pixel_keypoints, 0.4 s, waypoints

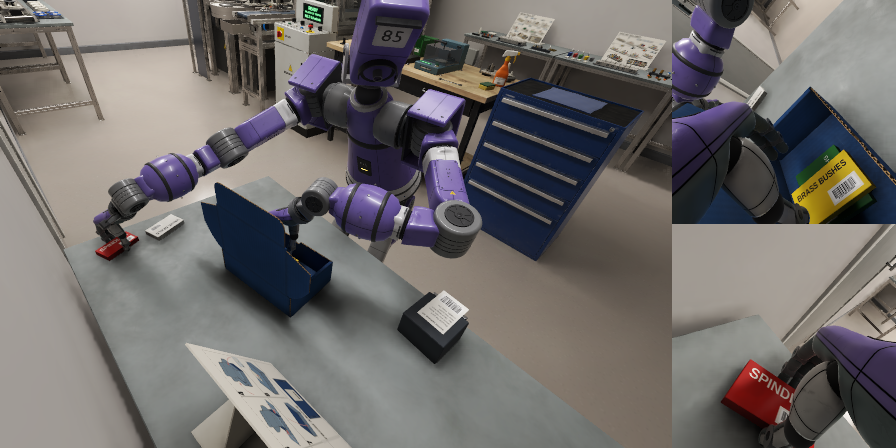R -639 54 981, -10 76 64, -91 -32 24, 47, tips 15 10 125, 21 73 126, 4 72 126, -12 72 122. L -154 54 895, -23 85 47, 79 45 -42, 63, tips 15 -8 125, 21 -86 126, 4 -85 125, -12 -86 122. Base. Camera 739, 10 -77 -63

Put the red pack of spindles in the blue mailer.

R268478500288531502275522498t501523497i500488497m500494498r500497500 L449470500454541499430517502t500500500i500500500m500500500r500500500 B499500500
